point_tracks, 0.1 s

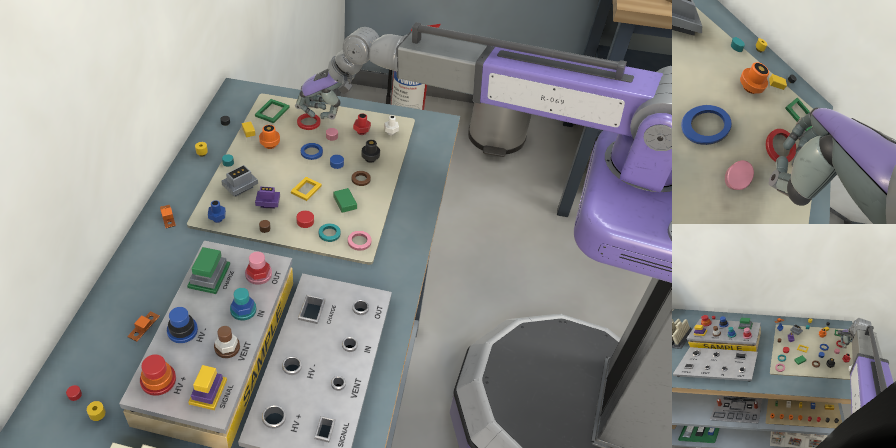R -42 -254 1707, 6 70 71, -96 -16 24, 1, tips 18 33 104, 19 61 104, 7 37 87, -9 32 78, -18 32 71. Base. Camera 1086, 1 -69 -72
0: (313.3, 74.7, 1.622)
1: (321.7, 117.6, 1.705)
2: (313.6, 116.6, 1.710)
3: (0.018, 0.033, 0.104)
4: (0.019, 0.061, 0.104)
5: (0.007, 0.037, 0.087)
6: (-0.009, 0.032, 0.078)
7: (-0.018, 0.032, 0.071)
base: (0.000, 0.000, 0.000)

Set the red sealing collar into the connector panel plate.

0: (313.4, 78.4, 1.629)
1: (321.7, 121.0, 1.712)
2: (313.6, 120.0, 1.717)
4: (0.018, 0.062, 0.104)
5: (0.006, 0.036, 0.086)
7: (-0.018, 0.033, 0.071)
